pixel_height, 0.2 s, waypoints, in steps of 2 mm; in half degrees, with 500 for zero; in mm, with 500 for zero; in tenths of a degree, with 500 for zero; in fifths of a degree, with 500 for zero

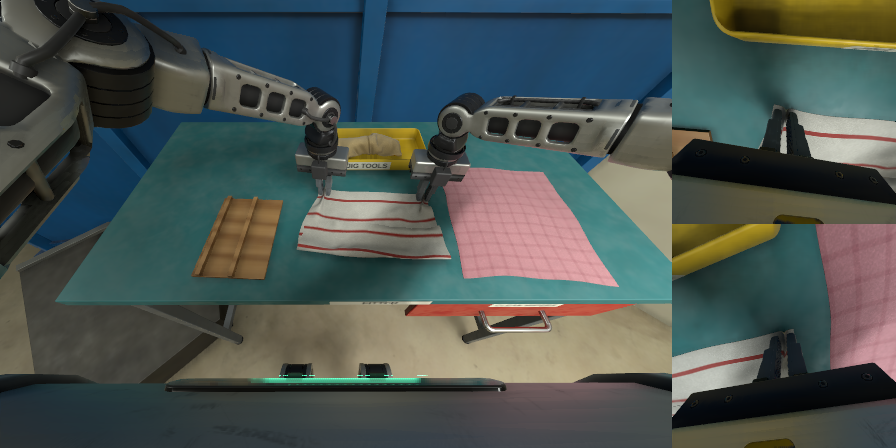R 222 424 387, 0 100 0, 100 0 -8, 10. L -29 424 407, 0 100 0, 99 0 -17, 9. Base. Head 0 55. Camera 1298, 0 82 57, 100 0 0

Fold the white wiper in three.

R421195436500500500497 L324190435500500500497 B500500500
